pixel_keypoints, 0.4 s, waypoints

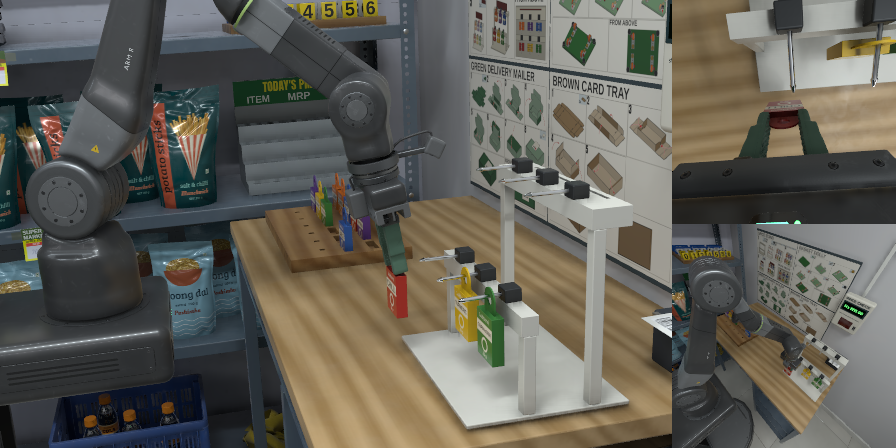R 82 50 1148, 23 93 30, 21 26 -94, 31. Base. Camera 504, -6 -96 -27

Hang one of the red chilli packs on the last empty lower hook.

R551434492566550488574563496
